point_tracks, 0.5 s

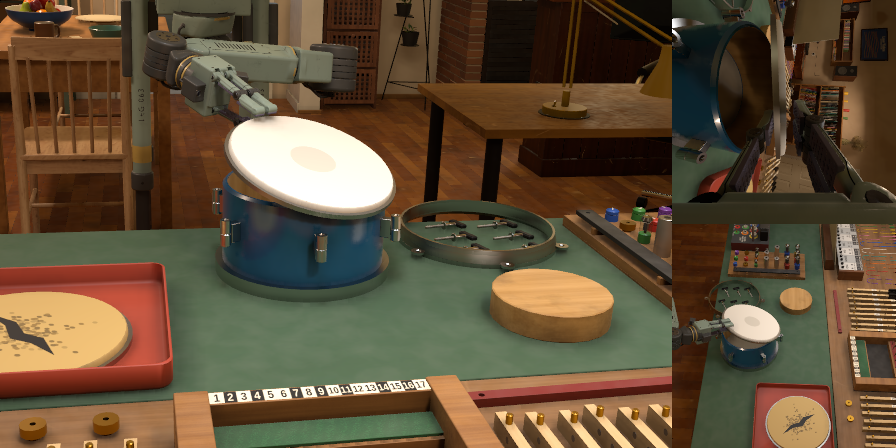R -124 -168 1467, 69 49 -53, 23 -85 -48, 24. Base. Camera 554, 4 -94 -33
0: (208.9, 84.9, 1.530)
1: (253.6, 128.7, 1.477)
2: (258.9, 103.8, 1.456)
base: (0.000, 0.000, 0.000)

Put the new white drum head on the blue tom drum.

0: (201.8, 106.5, 1.558)
1: (246.0, 147.7, 1.502)
2: (249.9, 128.5, 1.486)
